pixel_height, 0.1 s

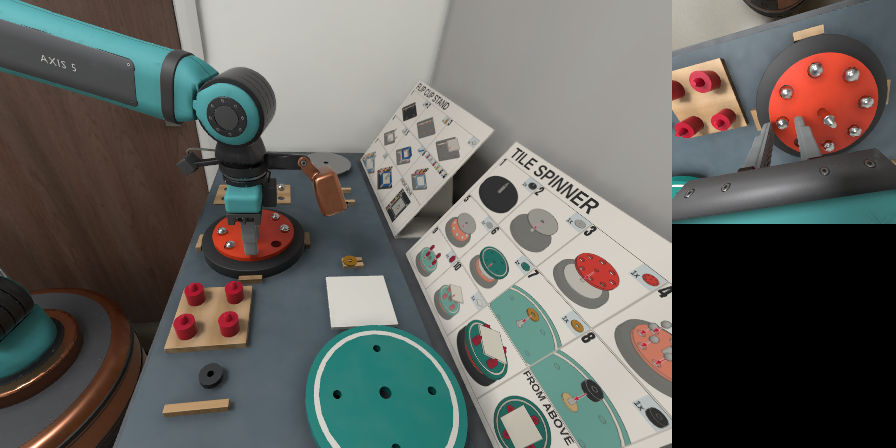R -119 350 417, -1 100 0, -13 0 99, 30. Base. Camera 422, 4 59 81, 100 -7 0

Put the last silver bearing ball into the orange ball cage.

R253216105500500500500 B500500500
